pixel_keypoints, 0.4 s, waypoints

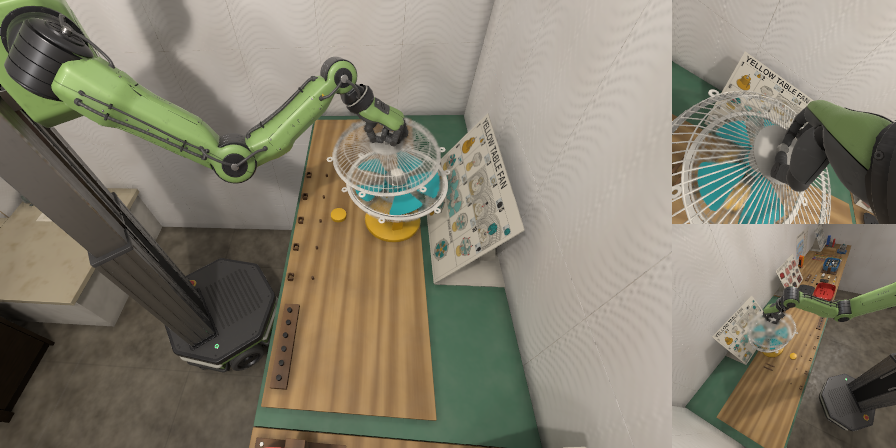R 129 -199 867, 9 61 78, 98 6 -16, 4, tips 21 33 107, 19 58 108, 6 45 63, -10 43 56. Base. Camera 887, -7 -61 -79

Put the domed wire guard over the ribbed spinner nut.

R565337517559396516565396517t501512494i502487492m500500500r500500500 B500500500
